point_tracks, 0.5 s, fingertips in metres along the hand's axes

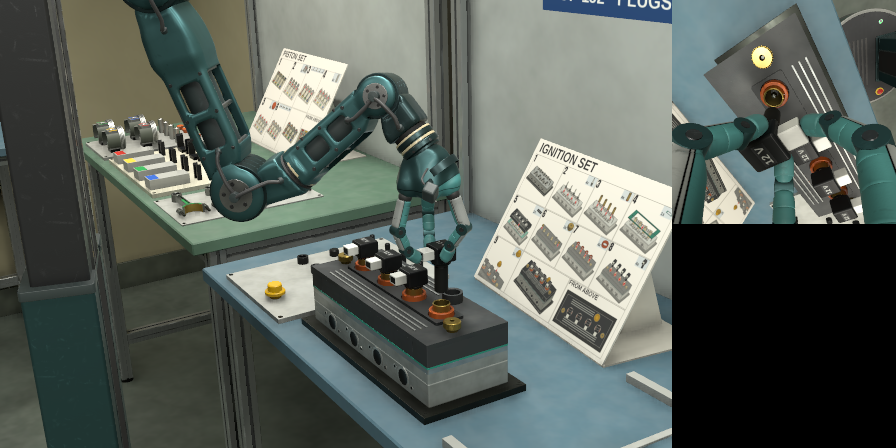R 142 39 1409, 6 94 33, -84 -13 53, 33, tips 0 -25 152, 21 12 152, -22 13 152. Base. Camera 715, -6 -94 -33
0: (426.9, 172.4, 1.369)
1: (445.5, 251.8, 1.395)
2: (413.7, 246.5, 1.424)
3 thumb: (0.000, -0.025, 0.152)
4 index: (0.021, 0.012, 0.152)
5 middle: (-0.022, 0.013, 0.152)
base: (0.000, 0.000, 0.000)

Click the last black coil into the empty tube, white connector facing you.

0: (426.8, 178.1, 1.355)
1: (440.6, 257.5, 1.385)
2: (417.3, 253.6, 1.405)
3 thumb: (0.000, -0.015, 0.148)
4 index: (0.010, 0.006, 0.147)
5 middle: (-0.010, 0.004, 0.146)
